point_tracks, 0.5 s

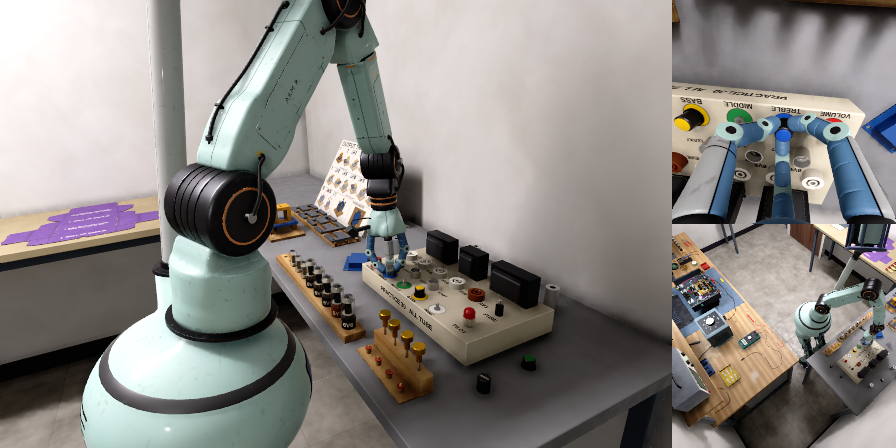R 124 105 946, 11 95 28, 2 -28 96, 13, tips 0 -13 145, 12 6 144, -16 6 145. Base. Camera 493, -5 -94 -33
0: (384.1, 219.0, 0.913)
1: (388.7, 270.6, 0.931)
2: (387.2, 265.2, 0.962)
3: (0.000, -0.013, 0.145)
4: (0.012, 0.006, 0.144)
5: (-0.016, 0.006, 0.145)
base: (0.000, 0.000, 0.000)

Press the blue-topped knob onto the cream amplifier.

0: (385.1, 216.9, 0.912)
1: (389.7, 269.0, 0.927)
2: (388.0, 263.3, 0.961)
3: (0.000, 0.007, 0.133)
4: (-0.013, -0.008, 0.126)
5: (0.011, -0.007, 0.127)
